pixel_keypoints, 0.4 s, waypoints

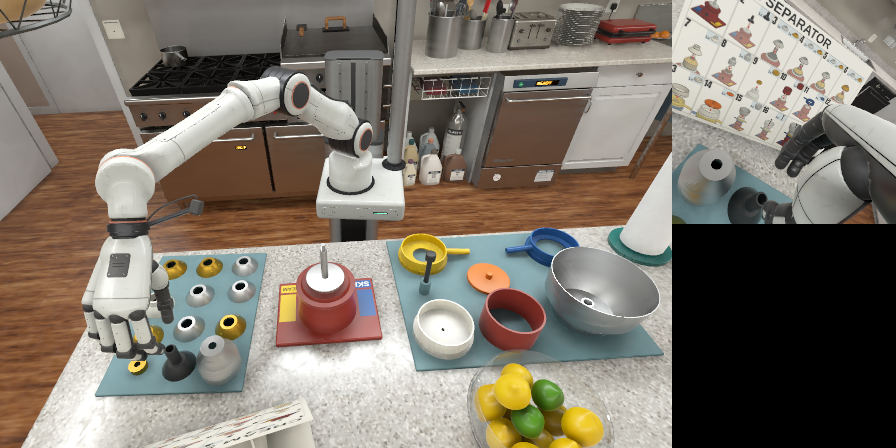R -334 203 695, 3 77 64, -1 64 -77, 45, tips 21 33 176, 30 100 178, 6 100 178, -18 100 173, -39 103 155. Base. Camera 1653, -3 -77 -64

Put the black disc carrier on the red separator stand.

R315633574342664566329711565t500500500i500500500m500500500r500500500l500501500 B500500500
